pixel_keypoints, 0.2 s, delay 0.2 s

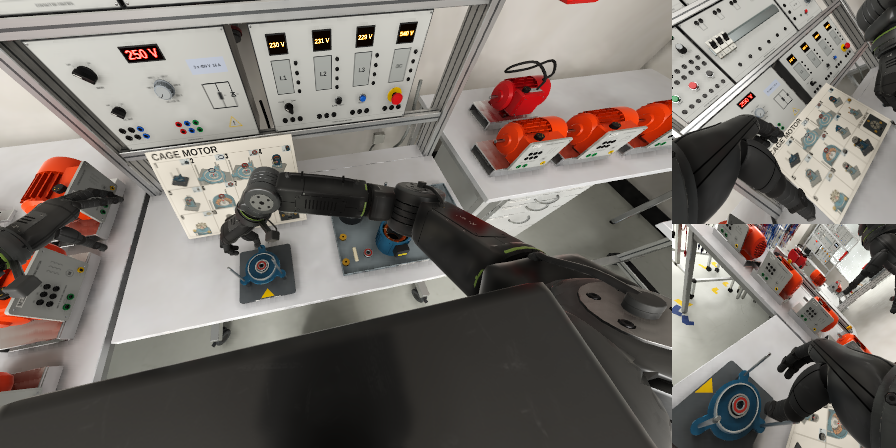R -225 58 560, 0 50 86, -96 24 -14, 38, tips 12 14 105, 20 65 105, 5 65 105, -8 34 55, -18 33 50. L -449 -3 442, 9 10 99, -21 98 -8, 81, tips 13 10 103, 18 -89 104, 3 -90 105, -11 -90 102, -24 -88 86. Base. Camera 719, 0 -50 -86

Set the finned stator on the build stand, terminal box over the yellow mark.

R389497500429526506389540495t499456485i498542487m498546486r498564539l494551536 L182483500266534500280460500t500500500 B500500500
